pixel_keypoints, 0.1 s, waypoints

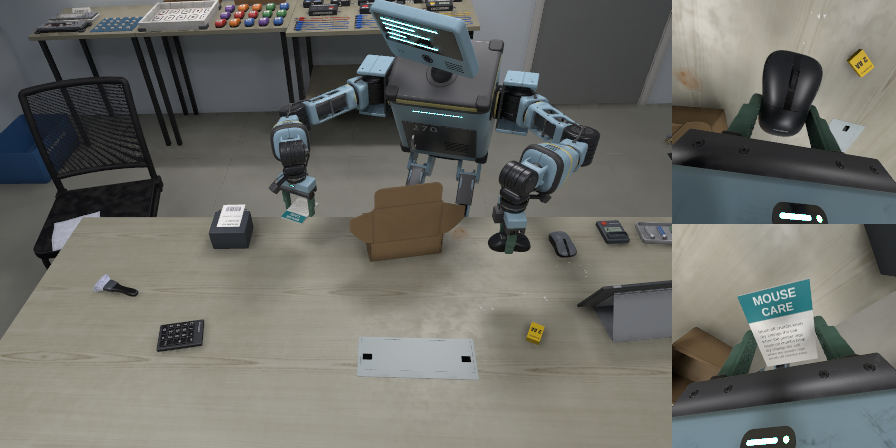R -112 -48 1605, 6 74 67, -88 -28 39, 75. L 460 46 1391, 7 75 65, -2 66 -76, 57. Base. Camera 1169, -6 -75 -66

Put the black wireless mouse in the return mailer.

R459429500474482501452470499 L667444511662509514659485508 B500500500
